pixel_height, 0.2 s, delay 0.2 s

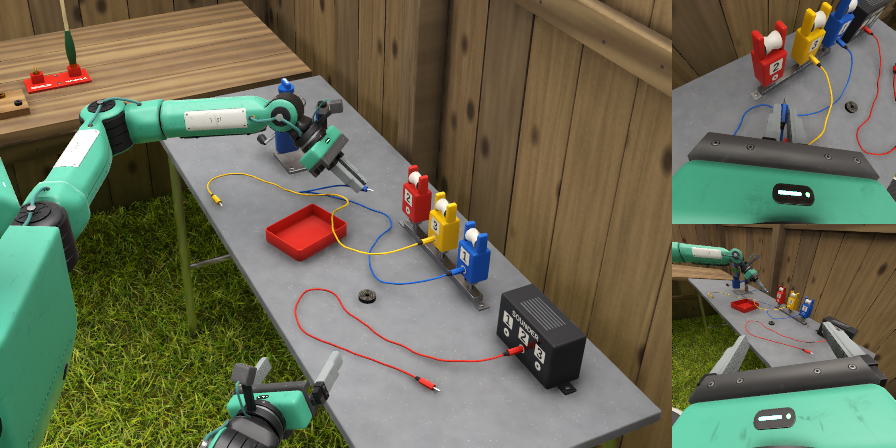R -56 943 996, 34 7 94, 88 -37 -29, 110. L 44 1031 1619, 72 63 -29, -38 0 -93, 10. Base. Camera 1153, 0 57 82, 100 0 0

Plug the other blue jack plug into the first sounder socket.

R298363210500500500500 L388207118499479501490 B500500500
